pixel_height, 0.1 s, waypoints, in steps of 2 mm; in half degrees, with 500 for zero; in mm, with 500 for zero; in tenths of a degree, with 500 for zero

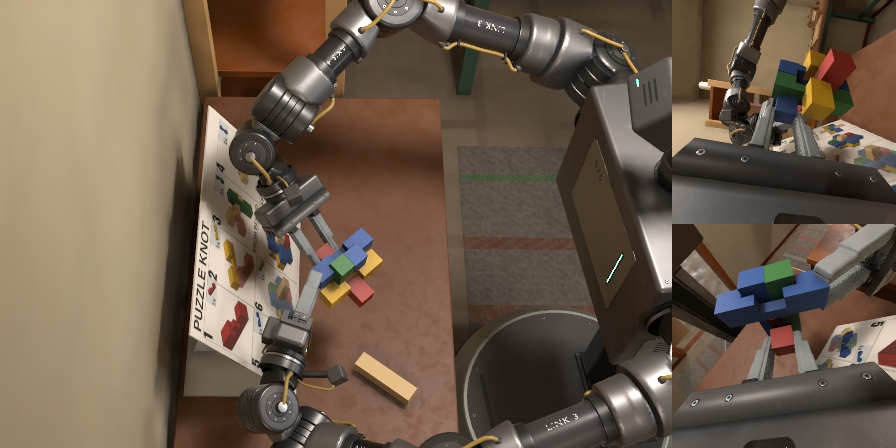R -6 1407 747, 51 67 -54, -73 0 -69, 27. L -20 1370 675, 31 -6 95, -6 100 8, 27. Base. Camera 2440, 1 87 50, 100 -1 0

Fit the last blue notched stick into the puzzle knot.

R323252516500501500473 L313284532500500500473 B500500500
